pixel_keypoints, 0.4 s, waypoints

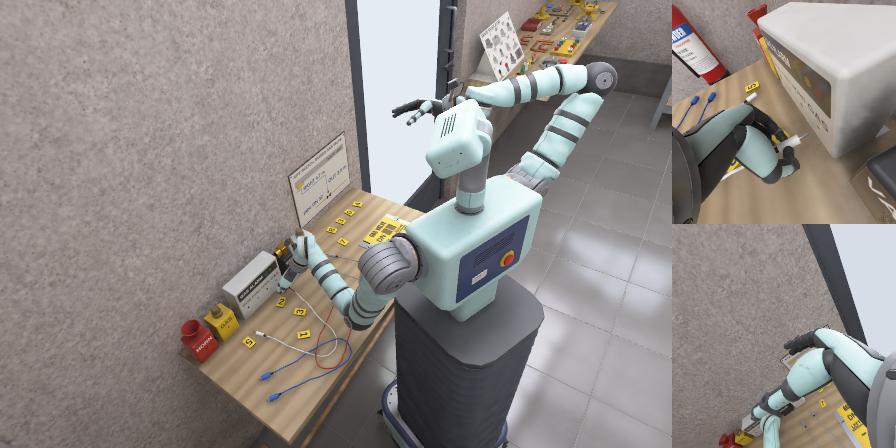R 184 -296 1172, -89 46 -1, -27 -50 82, 81, tips 13 -10 103, 18 89 104, 3 90 105. L -178 223 1495, -12 47 87, 53 -71 46, 3, tips 15 -27 90, 15 -48 92, 5 -37 55. Base. Camera 1186, -11 -73 -67

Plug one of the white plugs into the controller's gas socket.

R603310500572348500558332500 L446571506446588504444591508t501496499i501503498m500500500 B500500500
